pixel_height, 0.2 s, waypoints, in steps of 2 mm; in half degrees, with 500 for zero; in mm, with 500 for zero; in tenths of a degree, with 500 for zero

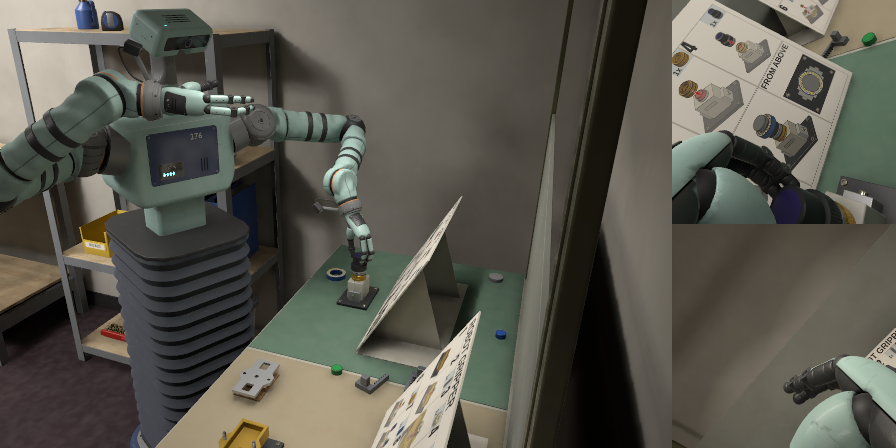R -182 143 941, 69 -5 72, 71 22 -67, 81, tips 13 -10 103, 18 89 104, 3 90 105. L 62 616 1270, 0 100 2, -60 -1 80, 27, tips 14 -20 104, 20 -59 105, 5 -60 106. Base. Camera 1589, 0 38 92, 100 0 0

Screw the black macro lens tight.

R230092723500500500500 L358256486499582501486t499490498i500505499m500508498 B500500500
